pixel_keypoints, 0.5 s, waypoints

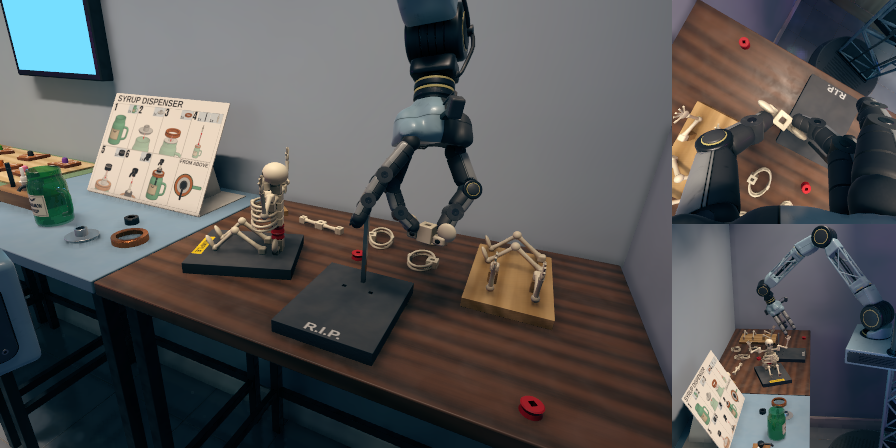R 133 -6 585, -7 100 -6, -100 -7 -3, 24, tips 0 -27 175, 30 102 174, 0 20 177, -30 99 175. Camera 380, 3 -92 -38

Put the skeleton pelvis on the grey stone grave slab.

R544329539553445541534444535t500523491i500499501m500469486r500496501
